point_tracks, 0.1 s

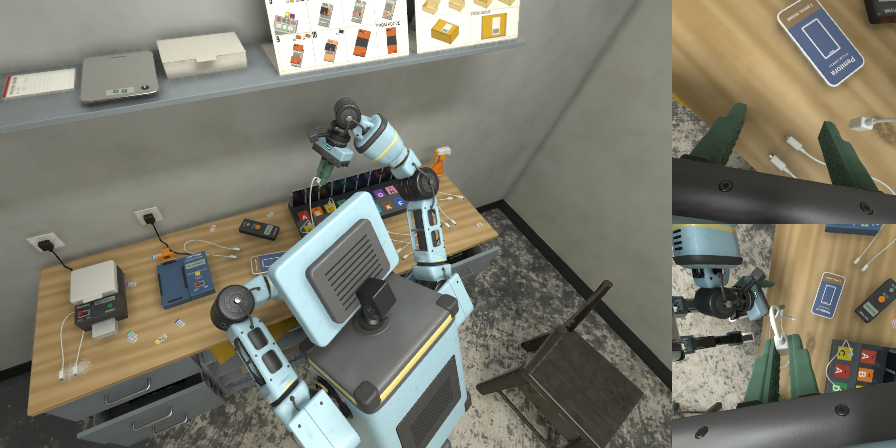R -44 -134 1007, -36 78 51, -69 -59 42, 10. L -145 201 1228, -52 24 82, 56 -62 54, 70. Base. Camera 2036, 6 -62 -78
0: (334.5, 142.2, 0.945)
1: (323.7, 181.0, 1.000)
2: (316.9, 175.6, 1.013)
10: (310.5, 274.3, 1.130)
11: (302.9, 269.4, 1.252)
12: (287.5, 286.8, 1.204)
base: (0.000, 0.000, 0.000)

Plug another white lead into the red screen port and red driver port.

0: (334.5, 142.1, 0.945)
1: (322.6, 180.1, 1.002)
2: (318.0, 176.5, 1.011)
